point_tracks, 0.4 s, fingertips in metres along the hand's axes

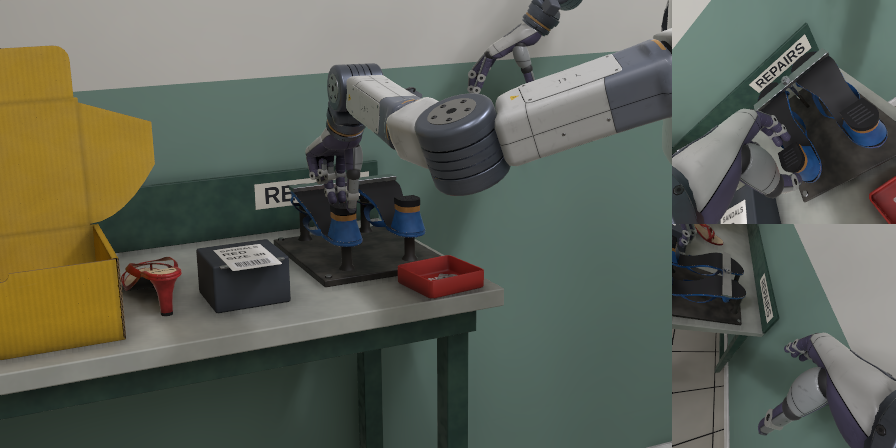R 328 -252 1827, 3 96 26, -97 -3 23, 96, tips 15 -12 123, 21 106 124, 4 106 125, -13 107 122, -28 104 102. L 13 -41 1540, 3 96 26, 36 23 -90, 48, tips 15 -14 125, 24 -77 125, 7 -77 125, -10 -41 58, -22 -40 52. Base. Camera 494, -3 -96 -26
0: (504.5, 30.5, 1.796)
1: (534.0, 93.3, 1.814)
2: (473.6, 93.4, 1.841)
3 thumb: (0.015, -0.012, 0.123)
4 index: (0.021, 0.106, 0.124)
5 middle: (0.004, 0.106, 0.125)
6 ring: (-0.013, 0.107, 0.122)
7 little: (-0.028, 0.104, 0.102)
10: (340.3, 125.7, 1.508)
11: (350.3, 202.7, 1.509)
12: (335.2, 194.1, 1.571)
13 thumb: (0.015, -0.014, 0.125)
14 index: (0.024, -0.077, 0.125)
15 middle: (0.007, -0.077, 0.125)
16 ring: (-0.010, -0.041, 0.058)
17 little: (-0.022, -0.040, 0.052)
base: (0.000, 0.000, 0.000)

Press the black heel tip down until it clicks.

0: (504.6, 30.4, 1.796)
1: (534.2, 93.2, 1.814)
2: (473.7, 93.3, 1.841)
10: (340.3, 122.4, 1.507)
11: (350.5, 199.4, 1.508)
12: (335.2, 191.0, 1.569)
13 thumb: (0.015, -0.016, 0.125)
14 index: (0.024, -0.078, 0.126)
15 middle: (0.007, -0.078, 0.125)
16 ring: (-0.010, -0.041, 0.063)
17 little: (-0.021, -0.039, 0.057)
